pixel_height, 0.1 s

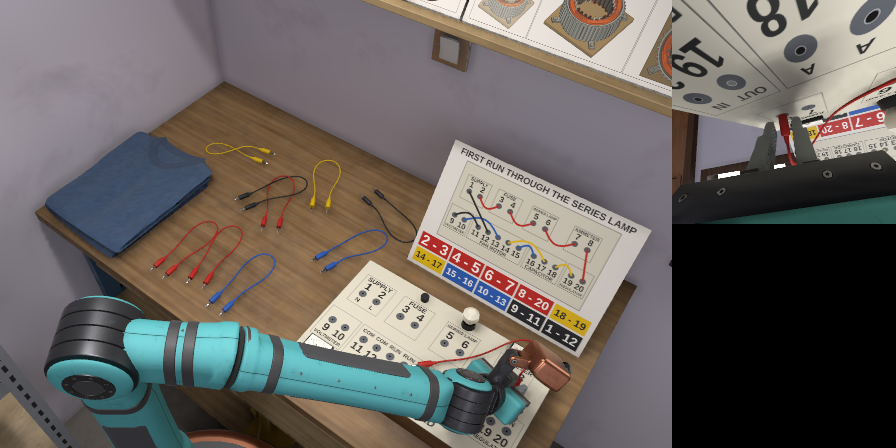R 325 1075 547, 59 66 46, -61 0 79, 21. Camera 1153, 0 75 66, 100 1 0

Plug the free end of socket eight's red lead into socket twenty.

R512382091499500501505
